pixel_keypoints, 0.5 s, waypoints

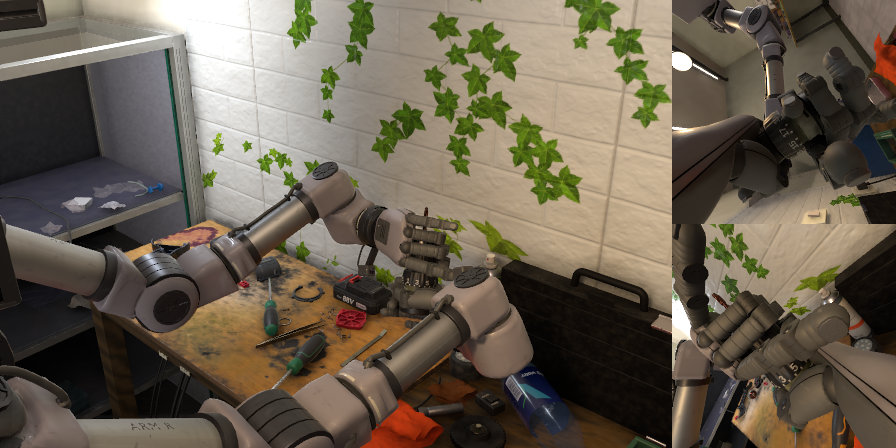R 73 107 1071, -89 -5 45, 45 -12 88, 0, tips 28 59 105, 26 108 122, 5 36 103, -11 54 122, -40 102 103. L 179 52 1032, 96 18 -20, 23 -14 96, 0, tips 27 -67 95, 27 -112 122, 5 -30 79, -10 -26 71, -40 -102 103. Base. Camera 1462, -3 -90 -43

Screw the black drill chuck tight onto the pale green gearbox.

R625617504543608498548603499t500508493i500500500m500494492r500500500l500499501 L542530504623551493621554494t501481476i500499500m500502491r500503493l500500500
